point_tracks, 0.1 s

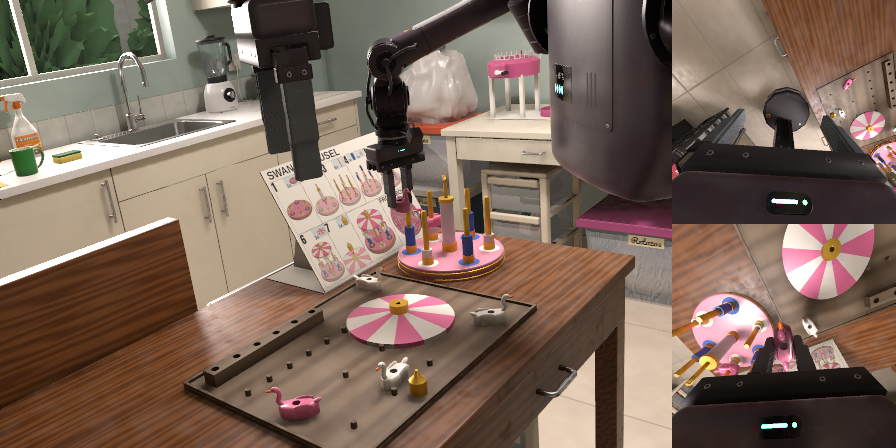R 130 -50 1347, 13 94 31, -87 26 -43, 27. L -37 -62 550, 13 94 31, -26 -27 93, 110. Base. Camera 586, -13 -94 -31
0: (392.9, 141.2, 1.310)
1: (408.1, 195.9, 1.358)
2: (389.1, 201.5, 1.337)
10: (266.9, -1.5, 0.513)
11: (276.2, 137.8, 0.610)
12: (307.4, 163.4, 0.489)
base: (0.000, 0.000, 0.000)

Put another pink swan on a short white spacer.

0: (403.8, 136.7, 1.333)
1: (412.6, 192.1, 1.376)
2: (405.7, 194.7, 1.365)
10: (267.3, -1.7, 0.513)
11: (276.5, 137.6, 0.610)
12: (307.7, 163.2, 0.489)
